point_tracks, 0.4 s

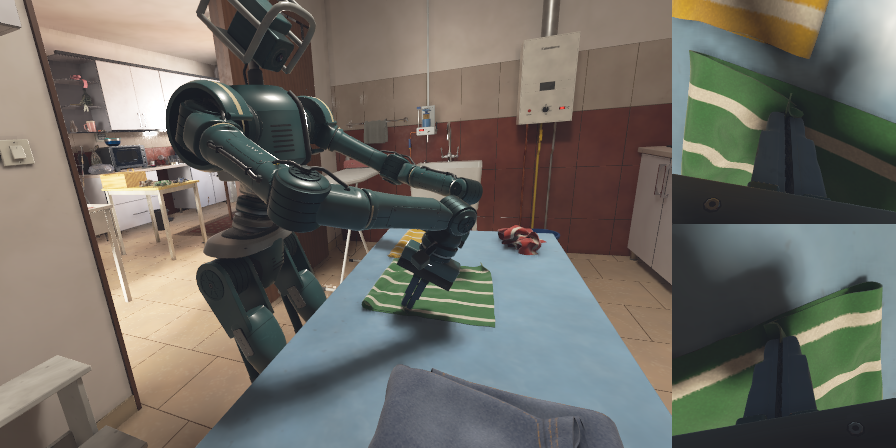R 154 163 705, -32 86 40, -86 -44 26, 1. L 259 96 917, -31 86 41, 86 44 -26, 2. Base. Camera 1172, -8 -96 -25
0: (432.9, 253.4, 0.657)
1: (412.6, 302.4, 0.703)
2: (403.3, 297.3, 0.708)
10: (448.8, 220.5, 0.867)
11: (432.9, 259.9, 0.914)
12: (425.4, 256.1, 0.920)
base: (0.000, 0.000, 0.000)

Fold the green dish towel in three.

0: (434.8, 252.1, 0.654)
1: (423.6, 305.8, 0.694)
2: (401.1, 294.7, 0.708)
10: (448.9, 219.8, 0.867)
11: (439.8, 262.2, 0.908)
12: (422.1, 254.1, 0.922)
